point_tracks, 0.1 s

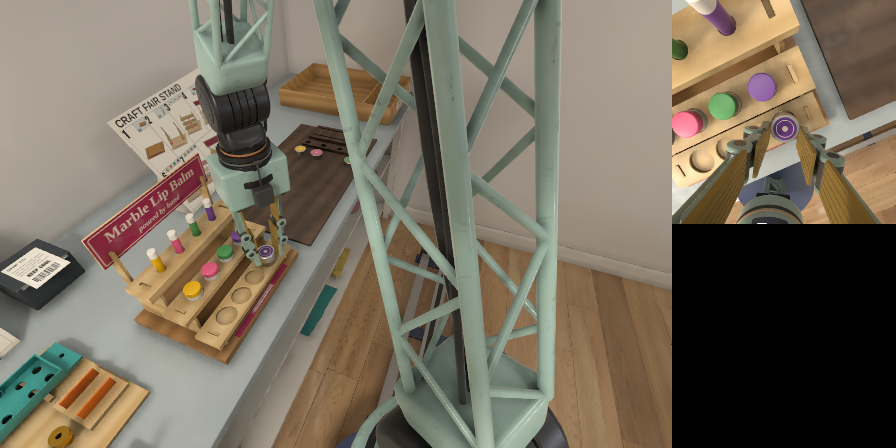R -155 56 733, 0 72 69, 82 -39 41, 40. Base. Head -38 44. Camera 1443, 0 -72 -70
0: (256.3, 207.3, 0.649)
1: (252.7, 253.9, 0.720)
2: (277.4, 242.5, 0.745)
base: (0.000, 0.000, 0.000)
head: (-0.661, 0.769)

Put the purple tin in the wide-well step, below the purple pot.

0: (256.5, 210.5, 0.655)
1: (254.9, 255.5, 0.728)
2: (275.5, 245.8, 0.748)
